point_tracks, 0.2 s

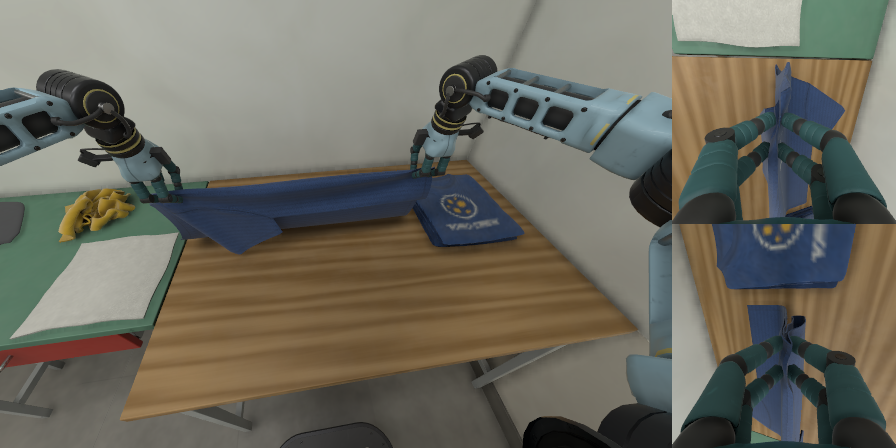R 216 -135 600, -3 48 88, 14 87 -47, 0, tips 19 -6 131, 19 10 131, -19 9 132, -19 -7 131. L -370 -72 536, -4 48 88, -13 -87 47, 2, tips 18 4 130, 19 -15 130, -19 -20 129, -19 -3 127. Base. Camera 576, 0 -70 -71
0: (441.2, 130.0, 0.495)
1: (419.7, 166.1, 0.605)
2: (422.2, 172.2, 0.595)
3: (0.019, -0.006, 0.131)
4: (0.019, 0.010, 0.131)
5: (-0.019, 0.009, 0.132)
6: (-0.019, -0.007, 0.131)
10: (132.3, 151.3, 0.431)
11: (170.9, 186.9, 0.542)
12: (169.1, 194.9, 0.531)
13: (0.018, 0.004, 0.130)
14: (0.019, -0.015, 0.130)
15: (-0.019, -0.020, 0.129)
16: (-0.019, -0.003, 0.127)
base: (0.000, 0.000, 0.000)

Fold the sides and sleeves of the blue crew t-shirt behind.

0: (441.7, 138.6, 0.498)
1: (419.8, 172.3, 0.609)
2: (422.2, 178.5, 0.600)
3: (0.019, 0.018, 0.116)
4: (0.019, -0.023, 0.108)
5: (-0.019, -0.025, 0.107)
6: (-0.019, 0.026, 0.108)
10: (135.1, 161.1, 0.436)
11: (172.9, 194.1, 0.547)
12: (171.4, 201.5, 0.538)
13: (0.018, -0.017, 0.117)
14: (0.019, 0.018, 0.111)
15: (-0.019, 0.007, 0.116)
16: (-0.019, -0.026, 0.110)
